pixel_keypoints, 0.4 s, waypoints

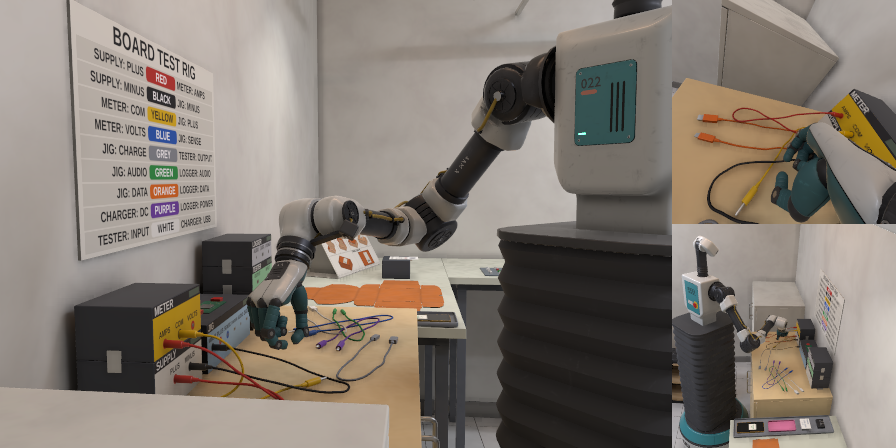R -72 193 875, 14 99 -1, -56 7 -83, 7, tips 17 32 106, 18 63 108, 7 44 74, -10 40 66, -21 39 60. Base. Camera 1198, -1 -100 -8

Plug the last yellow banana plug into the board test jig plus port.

R434588502458693508455699508t500500500i500499500m500500500r500500500l501500499 B500500500
